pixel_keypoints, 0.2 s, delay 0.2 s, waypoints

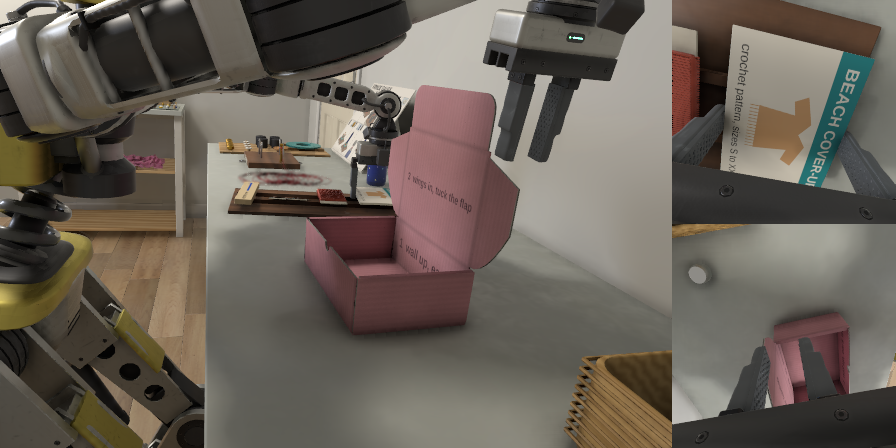R 187 -76 502, -13 90 42, -95 2 -32, 30. L 98 -71 1198, -7 95 30, 99 4 11, 105. Base. Camera 1098, 8 -95 -30

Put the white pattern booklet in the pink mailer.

R723193500705386500664384499 L546365494566443494516439495 B500500500
